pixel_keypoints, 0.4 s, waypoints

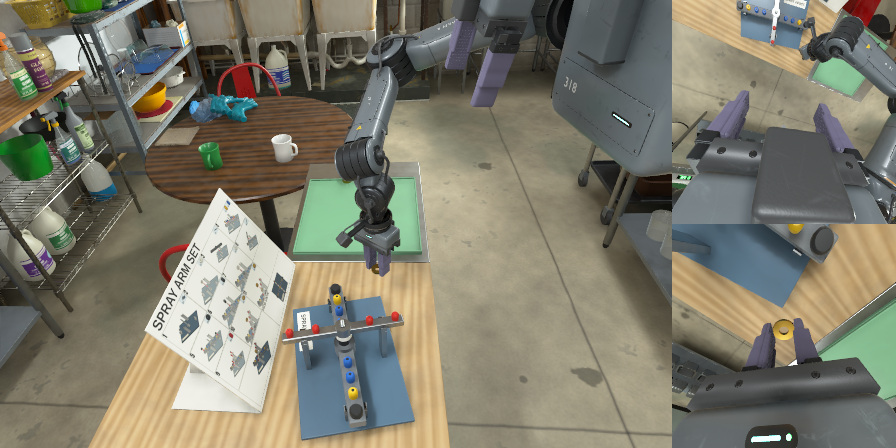R 98 98 1021, 9 78 62, -73 -38 57, 28. L 181 -199 593, -9 70 71, -14 -71 69, 94. Base. Camera 1687, -8 -77 -63

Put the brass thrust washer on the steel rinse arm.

R522523410533592418519578417 L662141500618253500647313500 B500500500
